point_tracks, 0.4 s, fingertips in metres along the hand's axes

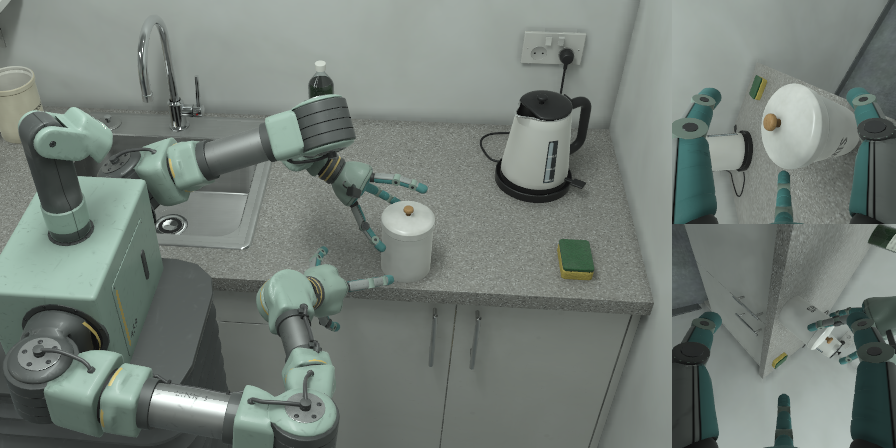R 22 116 1565, 44 -2 90, 30 -94 -17, 142, tips 0 -83 146, 72 42 147, -71 41 147. L 128 -24 1708, 83 53 16, -47 83 -29, 142, tips 0 83 146, 72 -42 146, -72 -42 146. Camera 2174, -2 -75 -66
0: (317.3, 290.8, 1.458)
1: (333.8, 324.8, 1.579)
2: (360.2, 244.7, 1.552)
3 thumb: (0.000, -0.083, 0.146)
4 index: (0.072, 0.042, 0.147)
5 middle: (-0.071, 0.041, 0.147)
10: (349.1, 179.5, 1.689)
11: (379.5, 244.4, 1.685)
12: (415.4, 178.8, 1.732)
13 thumb: (0.000, 0.083, 0.146)
14 index: (0.072, -0.042, 0.146)
15 middle: (-0.072, -0.042, 0.146)

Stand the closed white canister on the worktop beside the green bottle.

0: (317.6, 290.8, 1.458)
1: (334.1, 324.8, 1.579)
2: (360.5, 244.7, 1.552)
3 thumb: (0.000, -0.083, 0.147)
5 middle: (-0.071, 0.041, 0.146)
10: (365.4, 191.7, 1.696)
11: (395.9, 256.2, 1.693)
12: (431.0, 190.5, 1.739)
14 index: (0.071, -0.041, 0.146)
15 middle: (-0.072, -0.041, 0.146)
